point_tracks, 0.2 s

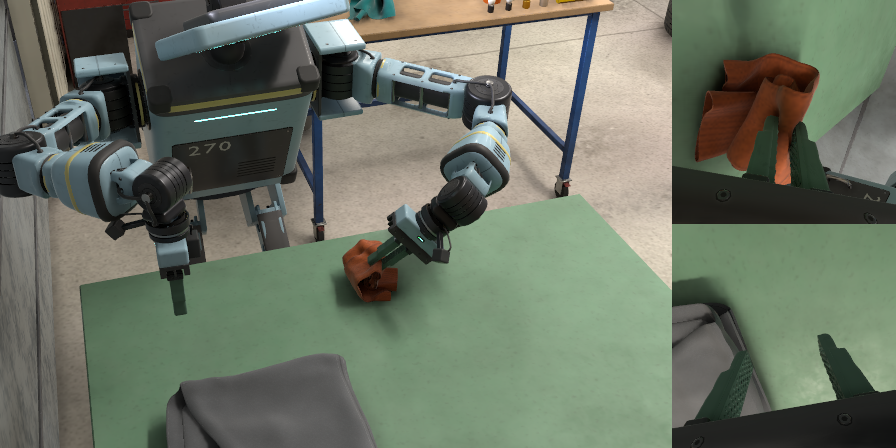R -262 119 1415, 2 86 51, -24 -49 84, 61. L 80 73 1647, -73 56 40, -68 -59 -43, 12. Base. Camera 1091, 0 -81 -59
0: (168.5, 233.0, 1.354)
1: (179.4, 308.5, 1.381)
2: (175.4, 281.1, 1.449)
10: (424.3, 226.5, 1.600)
11: (370.9, 256.0, 1.640)
12: (382.0, 265.6, 1.654)
base: (0.000, 0.000, 0.000)

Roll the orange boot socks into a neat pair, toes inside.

0: (168.7, 233.1, 1.354)
1: (179.6, 308.6, 1.381)
2: (175.5, 281.2, 1.449)
10: (424.3, 230.3, 1.603)
11: (370.8, 259.0, 1.644)
12: (380.3, 267.7, 1.656)
